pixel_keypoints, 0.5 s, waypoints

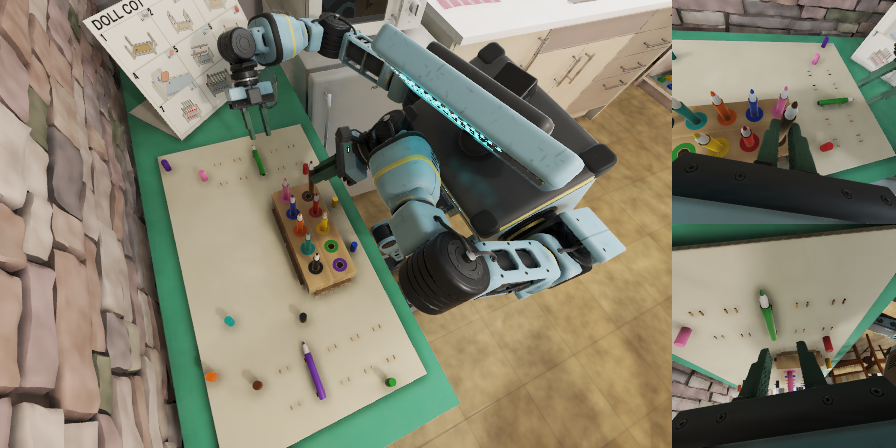R -206 -247 834, 16 87 47, 85 -36 39, 33. L -46 -116 719, -81 31 49, -4 -87 49, 13. Base. Camera 719, 10 -48 -87

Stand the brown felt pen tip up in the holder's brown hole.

R403309530408381523427374516 L521397513478423504478433513 B500500500
